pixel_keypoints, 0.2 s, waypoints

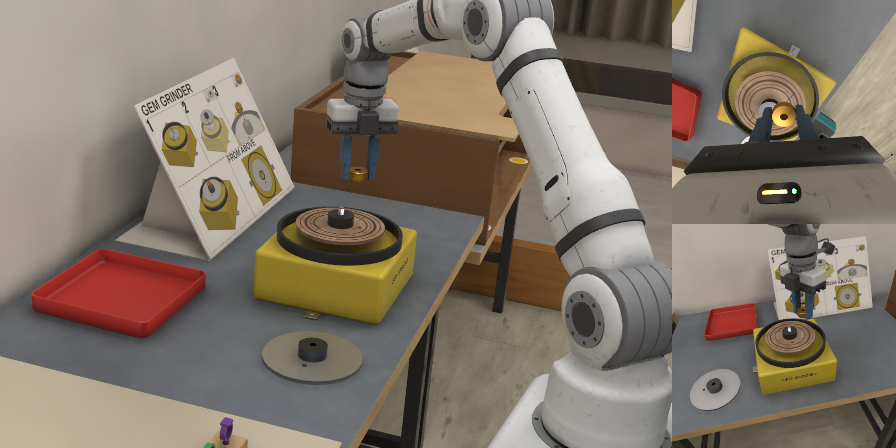R 37 -88 1749, -7 93 37, 97 -3 24, 33. Camera 1597, 7 -92 -38

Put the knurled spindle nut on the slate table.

R545309525534410527546410521
